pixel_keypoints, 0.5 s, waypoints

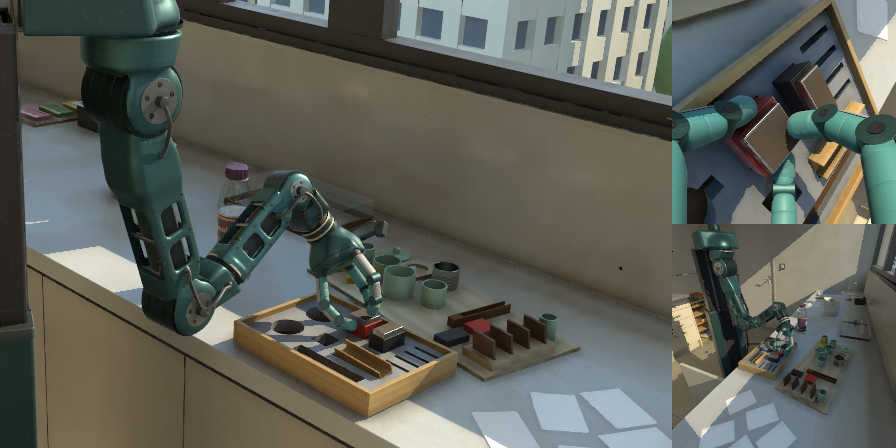R 52 148 1699, 46 86 -21, -33 -5 -94, 33, tips 0 -31 152, 10 6 145, -28 16 152. Base. Camera 1663, 7 -94 -35

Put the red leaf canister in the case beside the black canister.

R497538500536631504525633495t500491500i508505504m494504500
